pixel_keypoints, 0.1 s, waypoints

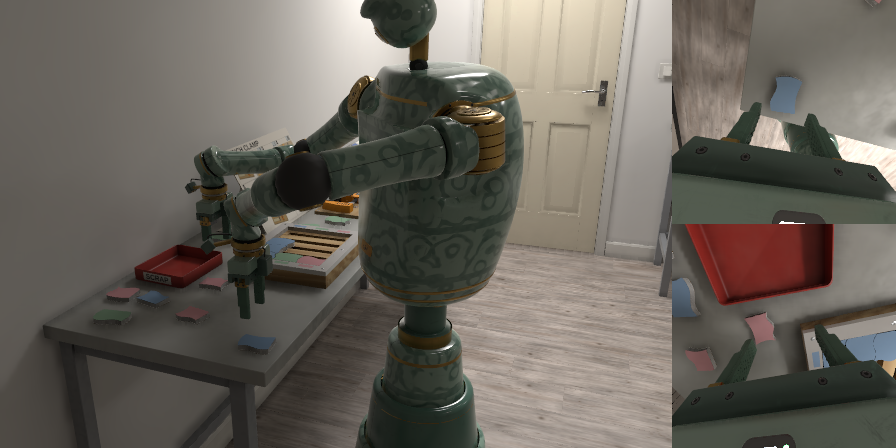R -311 44 1696, 1 94 34, 36 -32 87, 82. L -175 170 1352, 2 94 33, 30 -32 90, 61. Base. Camera 708, -1 -94 -33

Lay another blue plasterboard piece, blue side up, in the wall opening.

R379459500370535498393513502 L414548504425615504409640504 B501501500
